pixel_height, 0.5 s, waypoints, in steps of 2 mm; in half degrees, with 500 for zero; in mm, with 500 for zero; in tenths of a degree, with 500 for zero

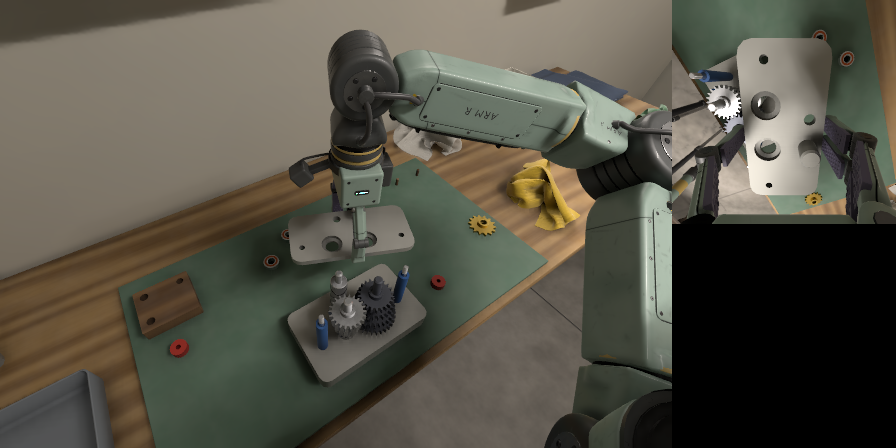R 28 398 338, 0 100 0, -17 0 99, 92. Base. Camera 1421, 1 75 66, 100 -1 0

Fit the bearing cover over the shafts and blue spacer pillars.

R358256515499459500489 B500500500
